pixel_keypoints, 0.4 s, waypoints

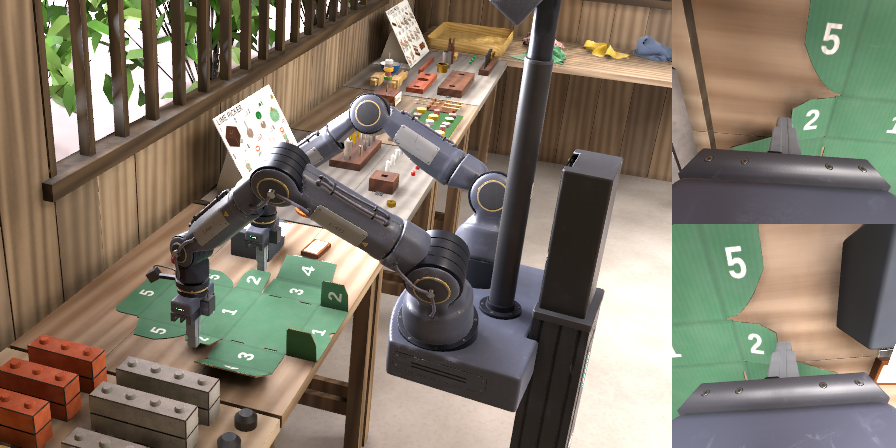R -187 106 2107, -5 90 43, 32 -39 86, 0. L -305 249 1782, -6 91 41, 31 -38 87, 0. Base. Camera 1030, 6 -90 -42

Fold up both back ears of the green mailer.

R426488495424555495427550495 L357587497361655499356664496 B500500500
